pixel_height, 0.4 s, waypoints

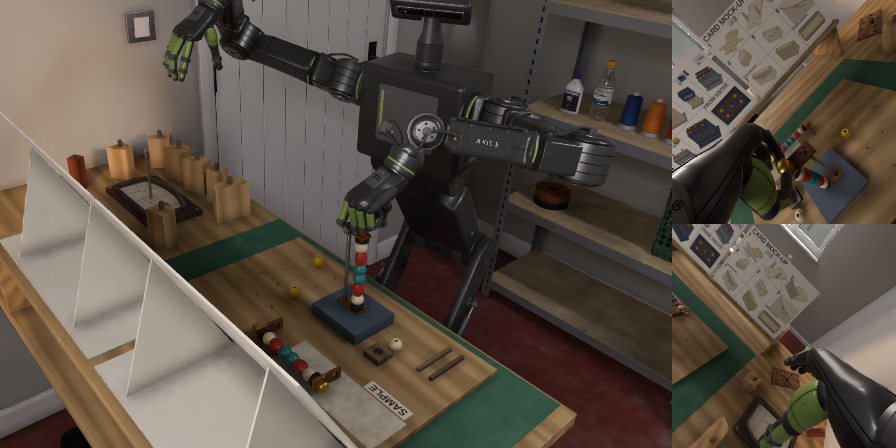R -289 415 1391, 0 100 0, -61 0 -79, 96, tips 15 -12 123, 21 106 124, 4 106 125, -13 107 122, -28 104 102. L 79 597 1000, 1 100 -1, 88 0 47, 9, tips 17 -30 107, 18 -62 108, 7 -44 63, -10 -42 56, -22 -41 51. Base. Camera 817, 2 50 87, 100 -5 0

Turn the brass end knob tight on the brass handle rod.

R199069402 L361234219501565500491t500492496i502510495m500499499r500498499l501501500 B500500500
